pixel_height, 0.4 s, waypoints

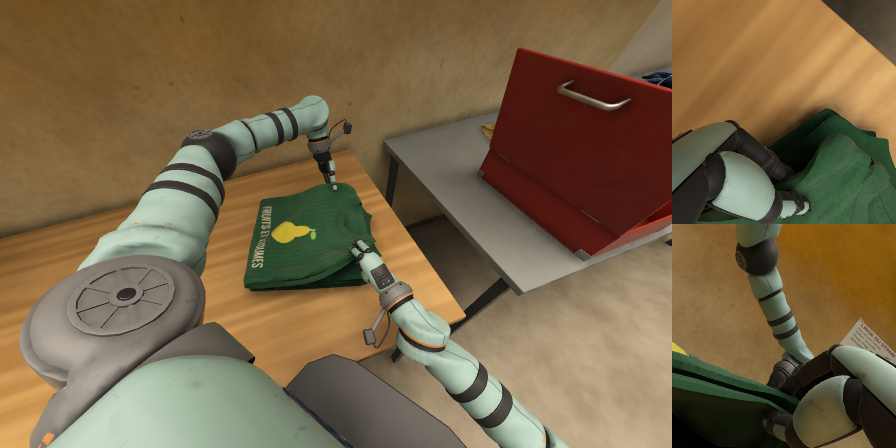R 11 436 268, -38 55 74, -26 -83 49, 3, tips 14 34 103, 18 49 105, 3 50 104. L -37 442 497, 25 56 -79, 17 -83 -53, 2, tips 13 -28 106, 17 -43 106, 4 -42 107. Base. Head 33 44. Camera 556, -6 77 64, 100 7 0

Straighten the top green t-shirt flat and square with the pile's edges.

R354253116499500500497t502516493i499487495m500496498 L335194097500500500498t503471488i500516493m500512493 B500500500 E500500
